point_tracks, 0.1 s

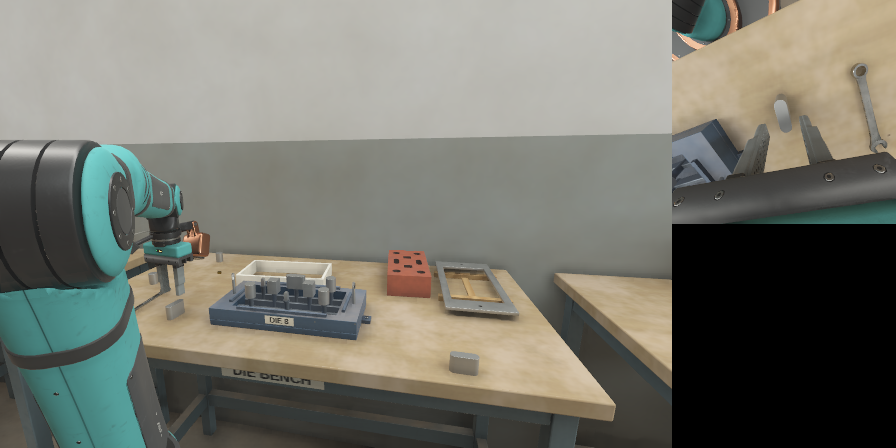R -414 164 834, 1 98 21, -94 -6 34, 39. Camera 408, -1 -98 -21
0: (165.9, 242.0, 0.809)
1: (180.6, 289.2, 0.824)
2: (162.9, 286.3, 0.844)

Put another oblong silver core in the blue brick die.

0: (167.3, 250.6, 0.813)
1: (182.0, 297.4, 0.829)
2: (164.1, 294.3, 0.848)
